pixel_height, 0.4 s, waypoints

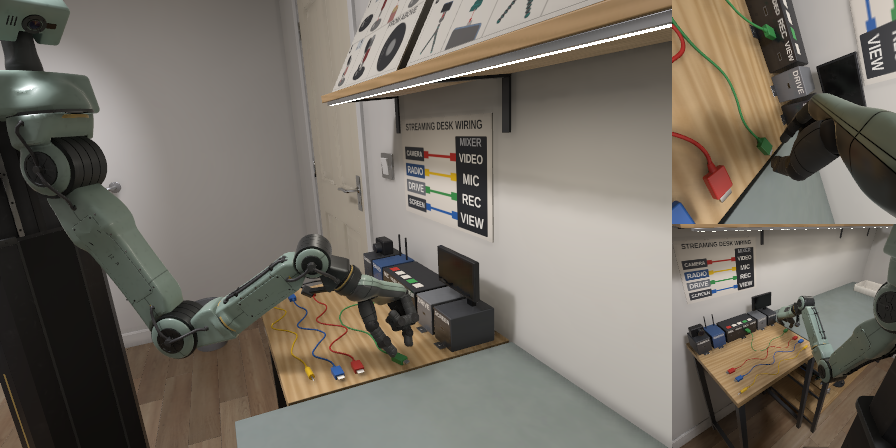R 86 458 765, 30 88 -36, 78 -2 62, 15, tips 19 33 149, 20 81 150, 8 52 89, -13 48 80. Base. Camera 504, -2 24 97, 100 10 0

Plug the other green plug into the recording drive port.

R395352017500497500499t500500500i500500500m500500500r500501499 B500500500
